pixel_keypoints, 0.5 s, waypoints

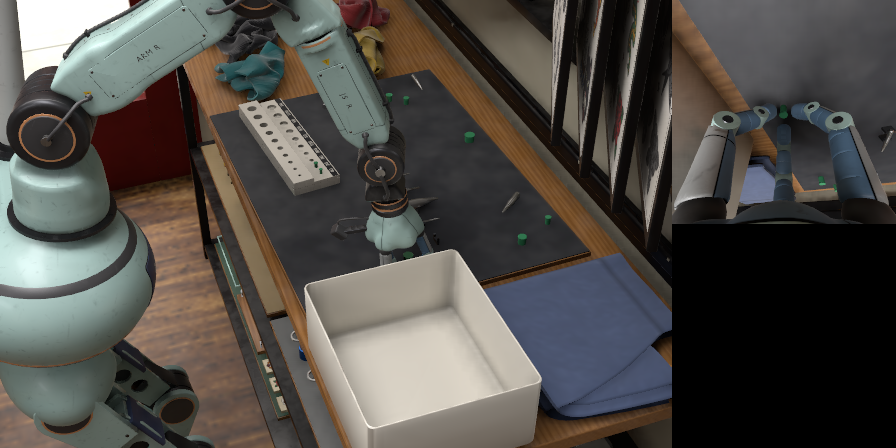R 113 87 1688, 17 77 62, 46 -61 64, 20, tips 0 -18 147, 16 9 147, -16 9 146. Base. Camera 1151, -3 -78 -62

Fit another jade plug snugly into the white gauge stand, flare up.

R555494500561583503568568498t500507499i494496498m505497499 B499500500
